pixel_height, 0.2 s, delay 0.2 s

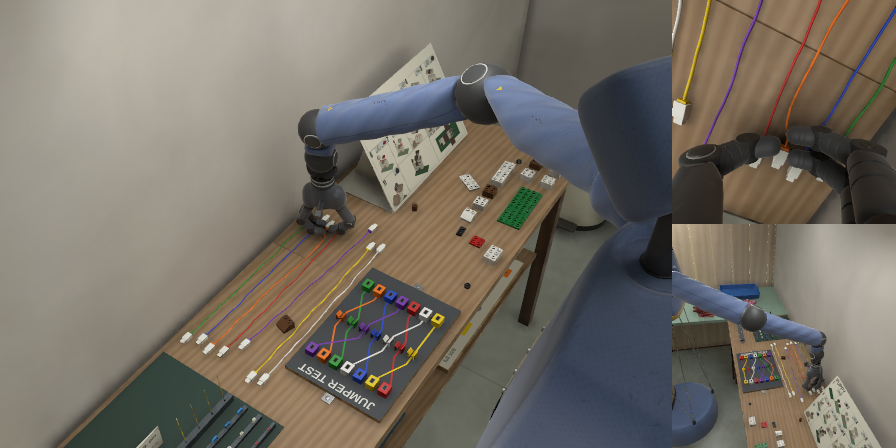R -35 1439 1466, 4 100 6, -97 3 24, 6, tips 0 -15 158, 15 12 158, -15 15 160. Base. Camera 1445, -1 69 72, 100 1 0

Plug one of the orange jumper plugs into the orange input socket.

R326223032500500500494t500505497i500499500m500494497 B500500500
